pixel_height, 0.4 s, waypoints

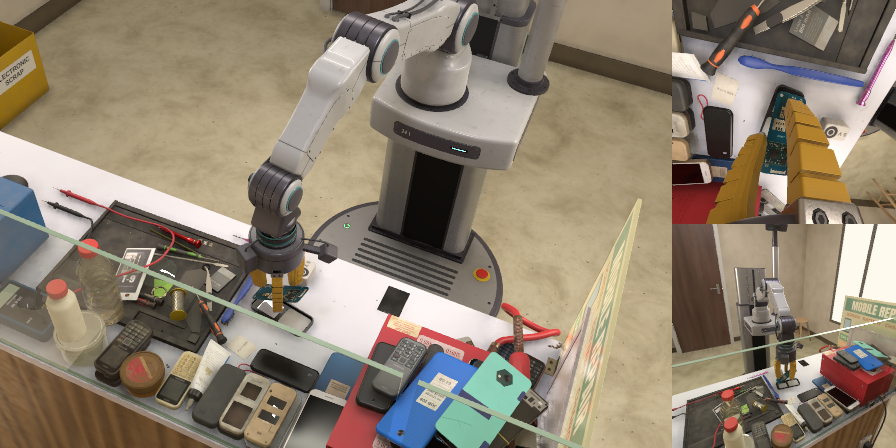R -42 991 767, 1 100 2, -6 -2 100, 46. Camera 1049, 4 73 68, 100 -6 0

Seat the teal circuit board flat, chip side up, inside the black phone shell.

R275297043502510500494
